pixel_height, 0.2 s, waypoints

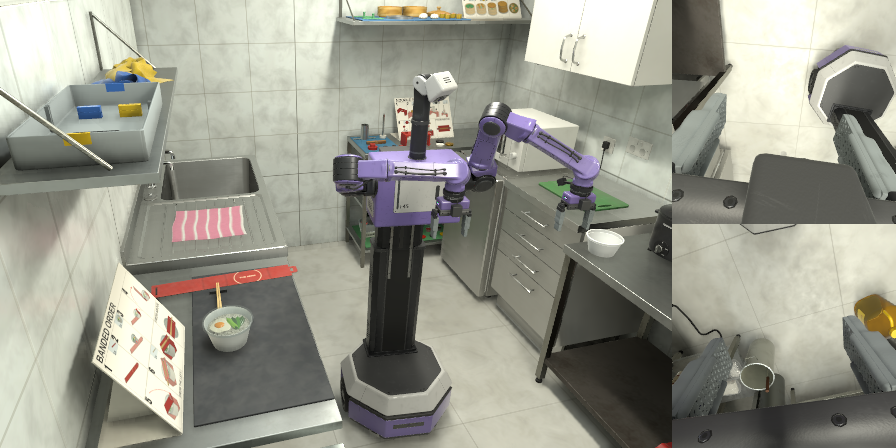R 378 729 1413, 0 100 0, 99 0 15, 94. L 824 744 1503, 0 100 0, -99 0 -15, 94. Base. Camera 986, 0 44 90, 100 -1 0

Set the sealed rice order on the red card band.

R448232256500500500500 L571225242500500500500 B569493389
